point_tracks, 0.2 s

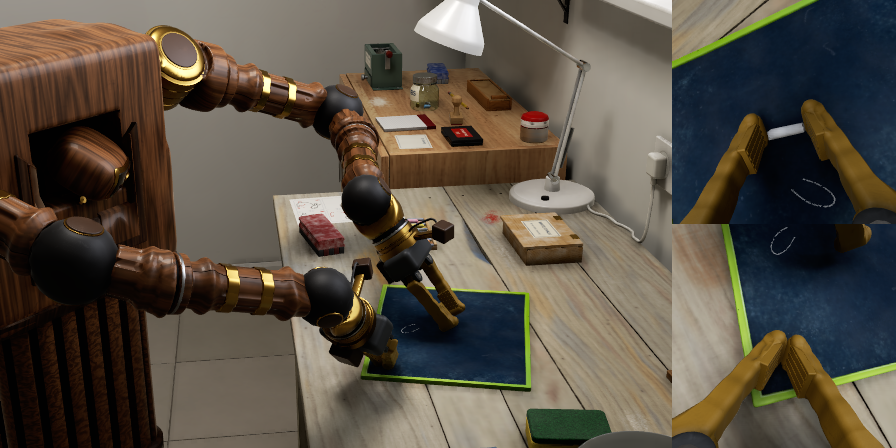R 67 183 1311, 39 45 80, 84 19 -51, 0. L 167 131 1398, 59 80 11, -33 36 -87, 31. Camera 682, -2 -93 -37
0: (350.6, 323.2, 1.215)
1: (376.7, 353.1, 1.316)
2: (389.2, 356.9, 1.306)
10: (400.8, 247.0, 1.385)
11: (444.1, 319.4, 1.375)
12: (451.8, 304.2, 1.420)

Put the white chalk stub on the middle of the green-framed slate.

0: (350.8, 325.4, 1.216)
1: (376.7, 355.2, 1.318)
2: (389.3, 359.1, 1.307)
10: (401.8, 254.8, 1.393)
11: (442.0, 330.0, 1.372)
12: (455.4, 310.7, 1.428)
